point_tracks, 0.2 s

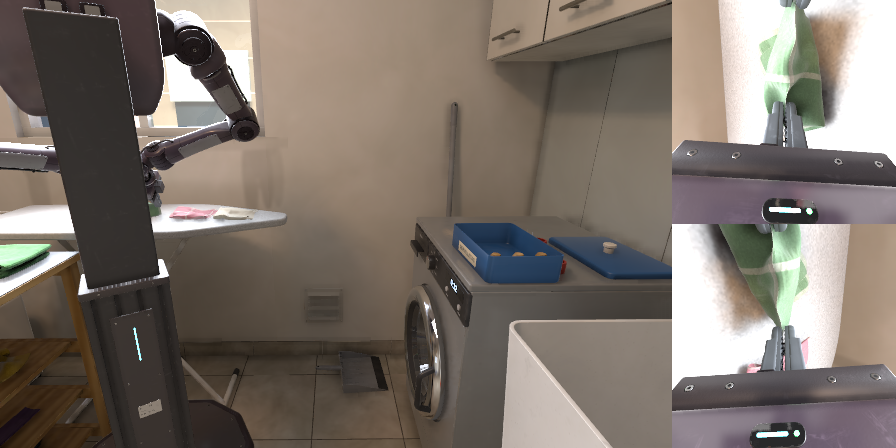R -655 -78 1312, -10 55 83, -3 -83 55, 2. L -762 -75 1308, 5 55 83, 4 83 -56, 2. Base. Camera 407, 0 -95 -30
0: (145.6, 180.5, 1.213)
1: (156.0, 204.3, 1.306)
2: (157.5, 199.4, 1.318)
10: (107.9, 181.1, 1.208)
11: (125.9, 204.9, 1.302)
12: (127.6, 200.1, 1.314)
base: (0.000, 0.000, 0.000)

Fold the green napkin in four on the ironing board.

0: (143.8, 187.7, 1.196)
1: (154.7, 210.8, 1.290)
2: (156.1, 206.2, 1.302)
10: (105.7, 188.4, 1.192)
11: (124.3, 211.2, 1.287)
12: (125.8, 206.7, 1.298)
